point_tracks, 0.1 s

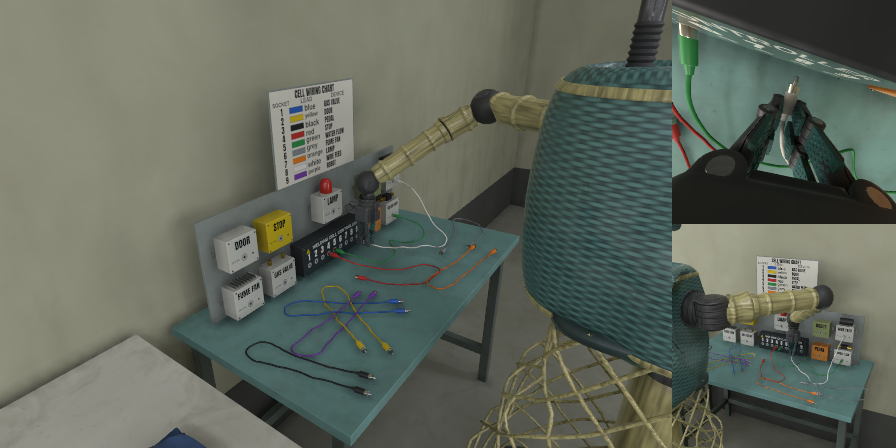R 114 61 1643, 0 91 41, 61 -33 72, 13. Base. Camera 775, -3 -92 -40
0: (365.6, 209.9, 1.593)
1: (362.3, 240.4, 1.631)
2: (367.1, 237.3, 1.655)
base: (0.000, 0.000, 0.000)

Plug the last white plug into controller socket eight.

0: (363.2, 209.4, 1.597)
1: (361.0, 239.3, 1.639)
2: (363.9, 237.4, 1.654)
